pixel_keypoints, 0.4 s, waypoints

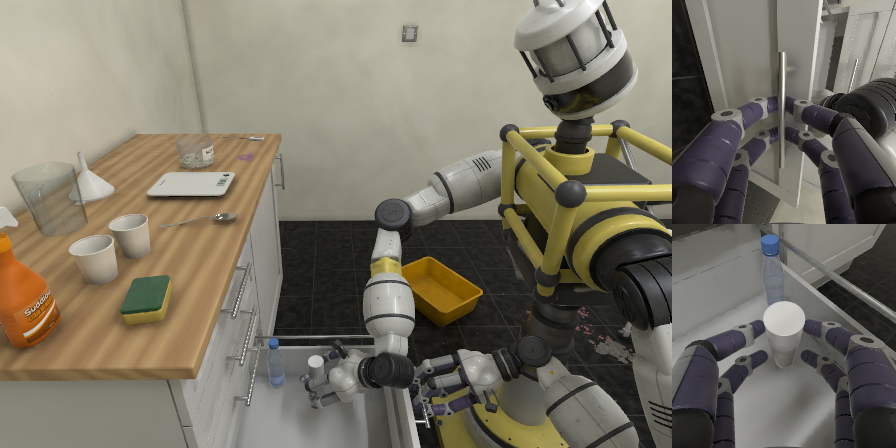R -57 501 1274, -62 33 71, 59 -39 70, 59, tips 29 -42 235, 29 43 235, -29 43 235, -29 -43 235. L 233 490 1116, -88 41 21, -47 -77 -43, 0, tips 30 6 232, 29 -12 237, -29 -9 235, -29 9 233. Camera 1188, 0 -87 -48

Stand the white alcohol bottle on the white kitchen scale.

R505725504476738508487720498t500510500i500490500m500490500r500510500 L619733501578750501581756501t500477488i500546473m500542476r500465480
